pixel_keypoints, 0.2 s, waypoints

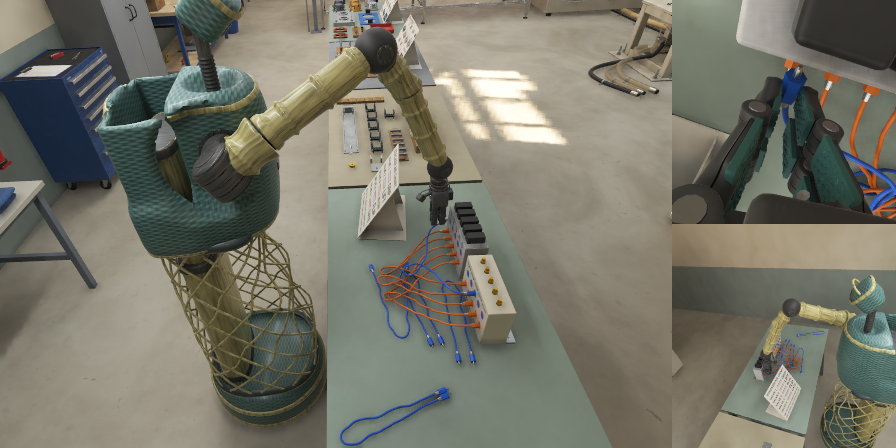R 382 -19 1583, 12 76 64, 2 65 -76, 13. Base. Camera 1141, -5 -76 -65

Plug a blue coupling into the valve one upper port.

R602453500601489497602493503 B500500500
